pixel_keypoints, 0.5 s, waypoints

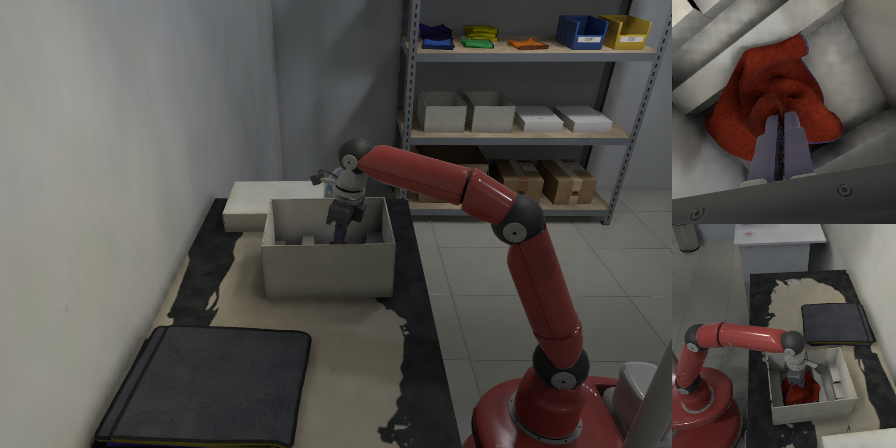R 6 40 1162, -16 82 55, 34 -48 81, 4. Camera 1453, -1 -86 -51

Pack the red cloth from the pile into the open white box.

R510459500497534487505514512
